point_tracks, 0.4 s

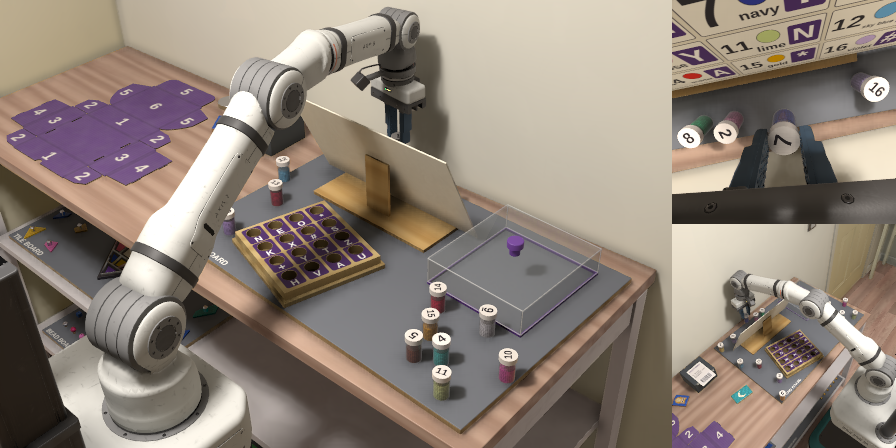R 125 -180 1732, 6 81 58, -61 -43 66, 27. Base. Camera 996, -5 -81 -58
0: (396.7, 78.5, 1.663)
1: (405.4, 137.4, 1.717)
2: (389.9, 128.9, 1.748)
base: (0.000, 0.000, 0.000)

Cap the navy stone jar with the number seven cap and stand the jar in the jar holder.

0: (382.2, 42.8, 1.576)
1: (389.7, 105.1, 1.633)
2: (377.7, 98.9, 1.657)
